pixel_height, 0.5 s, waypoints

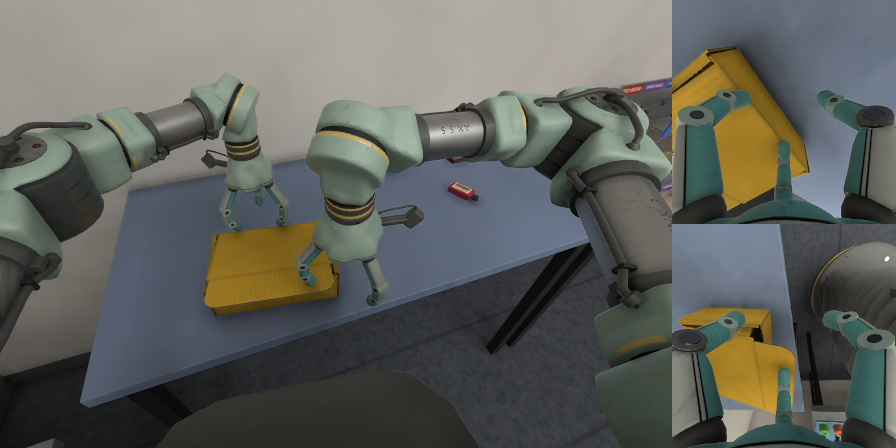R 17 388 299, 1 99 11, -34 10 -94, 97, tips 0 -57 147, 49 28 147, -49 28 147. L -166 433 490, 0 100 0, -18 0 98, 83, tips 0 50 147, 43 -25 146, -42 -25 146. Base. Camera 523, 0 68 73, 100 0 0

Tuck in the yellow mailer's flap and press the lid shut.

R345295080507500499501t500500500i500501500m500500500 L258216084501500500501t500501500i500500501m499500501 B500500500
